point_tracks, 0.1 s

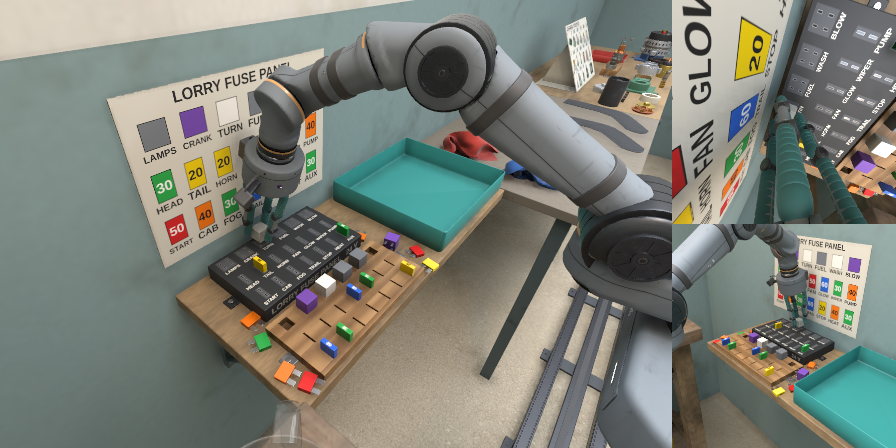R -154 7 754, -27 64 72, 91 -7 41, 33. Base. Camera 542, 3 -79 -61
0: (267.9, 184.7, 0.667)
1: (246.4, 227.7, 0.743)
2: (272.3, 225.7, 0.765)
base: (0.000, 0.000, 0.000)

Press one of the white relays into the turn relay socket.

0: (268.1, 188.3, 0.671)
1: (248.6, 230.6, 0.748)
2: (270.5, 228.8, 0.766)
